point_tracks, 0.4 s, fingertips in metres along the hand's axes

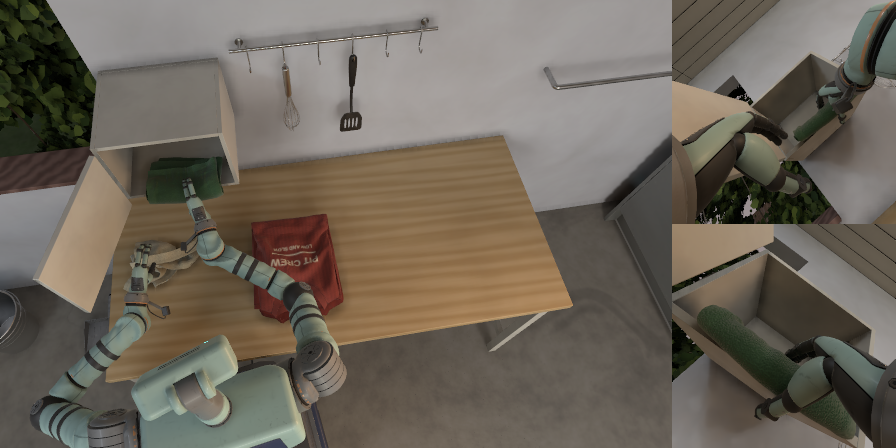R -446 -97 1422, -38 -60 71, -6 -75 -66, 66, tips 13 1 105, 18 80 106, 4 81 105. L -547 96 1372, 2 -62 78, -1 78 62, 60, tips 13 -3 105, 18 -76 105, 4 -76 105. Base. Camera 2335, 0 -46 -89
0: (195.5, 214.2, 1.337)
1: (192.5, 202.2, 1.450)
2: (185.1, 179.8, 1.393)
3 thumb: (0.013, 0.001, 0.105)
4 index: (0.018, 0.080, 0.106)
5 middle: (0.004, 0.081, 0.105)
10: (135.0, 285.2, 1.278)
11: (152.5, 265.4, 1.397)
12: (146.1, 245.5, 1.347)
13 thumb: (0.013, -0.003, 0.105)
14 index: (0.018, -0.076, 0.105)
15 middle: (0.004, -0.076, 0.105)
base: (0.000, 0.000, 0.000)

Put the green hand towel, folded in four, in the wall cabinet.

0: (195.7, 214.8, 1.336)
1: (191.6, 198.2, 1.442)
2: (184.3, 178.8, 1.382)
3 thumb: (0.013, 0.003, 0.104)
4 index: (0.018, 0.077, 0.105)
5 middle: (0.004, 0.075, 0.105)
10: (135.0, 285.3, 1.278)
11: (152.5, 265.5, 1.397)
12: (146.1, 245.4, 1.347)
15 middle: (0.004, -0.075, 0.106)
